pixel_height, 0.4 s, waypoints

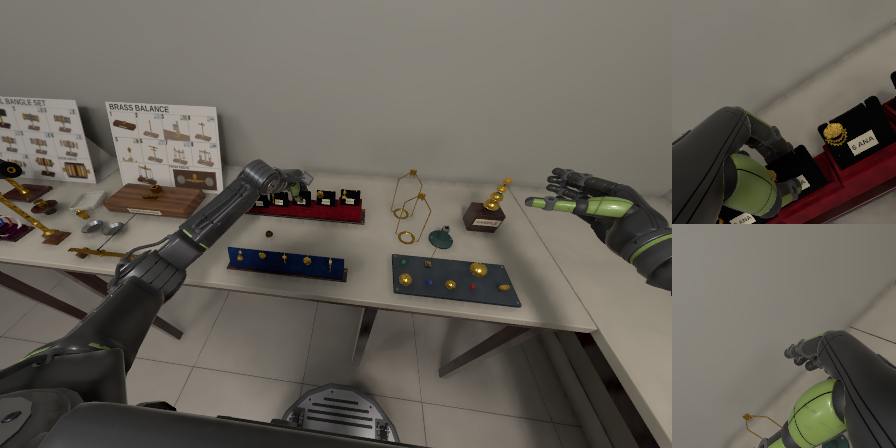R 367 242 311, -62 20 76, 77 0 64, 96, tips 15 -12 123, 21 106 124, 4 106 125, -13 107 122, -28 104 102. L -114 477 570, 16 97 17, -14 19 -97, 8, tips 15 -33 124, 24 -57 125, 6 -56 125, -10 -41 63, -21 -40 57. Base. Camera 552, 0 73 68, 100 0 0

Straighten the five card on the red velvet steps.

R546187310500499500500 L301195075500500500492t501487496i499505498m500505498r500500495l500500497 B500500500
